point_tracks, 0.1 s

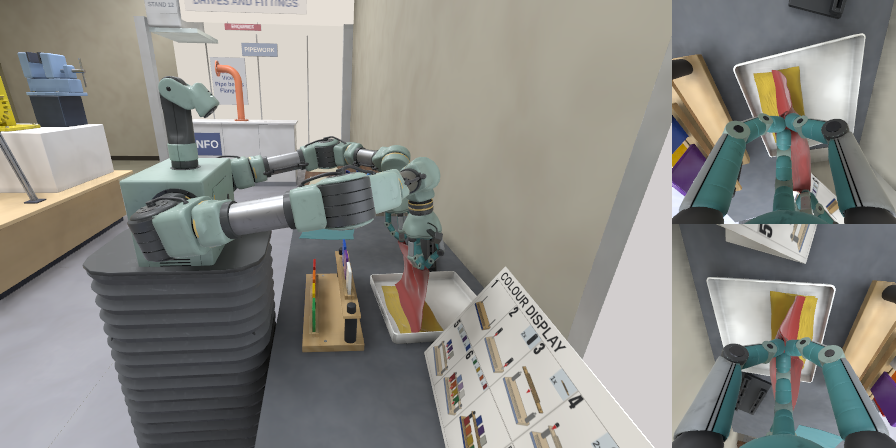R 231 106 857, 15 92 37, -92 -1 38, 0, tips 0 -7 144, 5 5 144, -9 4 143. L 205 39 1025, 14 92 37, 90 -27 33, 4, tips 0 10 145, 5 -4 143, -11 -7 144. Base. Camera 617, 1 -93 -37
0: (420.5, 221.2, 0.813)
1: (426.7, 263.4, 0.853)
2: (418.9, 263.0, 0.861)
3: (0.000, -0.007, 0.144)
4: (0.005, 0.005, 0.144)
5: (-0.009, 0.004, 0.143)
10: (397.6, 199.4, 0.980)
11: (403.3, 234.5, 1.029)
12: (397.0, 236.6, 1.021)
13: (0.000, 0.010, 0.145)
14: (0.005, -0.004, 0.143)
15: (-0.011, -0.007, 0.144)
base: (0.000, 0.000, 0.000)

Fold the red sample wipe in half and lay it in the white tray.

0: (424.7, 227.8, 0.819)
1: (433.2, 268.9, 0.859)
2: (423.8, 268.5, 0.869)
3: (0.000, 0.007, 0.135)
4: (-0.012, -0.007, 0.130)
5: (0.007, -0.004, 0.131)
10: (401.2, 204.8, 0.988)
11: (408.1, 239.1, 1.036)
12: (402.2, 241.3, 1.029)
13: (0.000, -0.005, 0.137)
14: (-0.012, 0.007, 0.131)
15: (0.007, 0.004, 0.132)
